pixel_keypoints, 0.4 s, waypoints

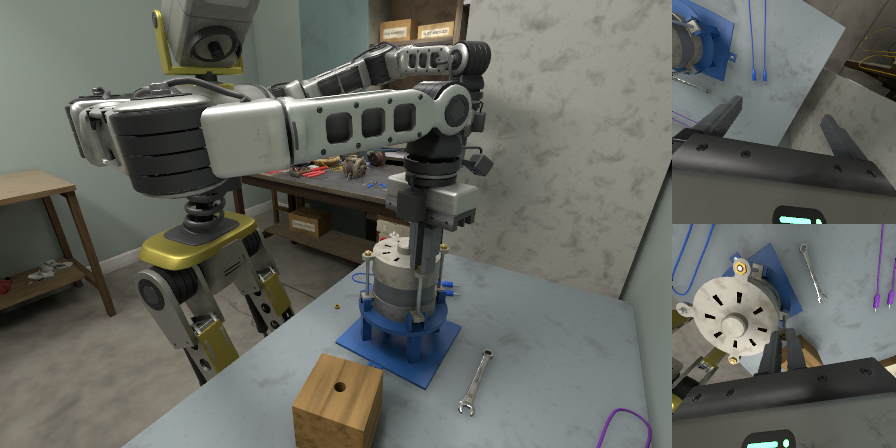R 124 55 471, 2 92 39, 61 30 -74, 9. L 256 -120 703, 2 92 39, 43 -36 83, 110. Base. Camera 426, -2 -92 -39

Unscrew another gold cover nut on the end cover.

R592435497578556475592556521 L624327500 B500500500
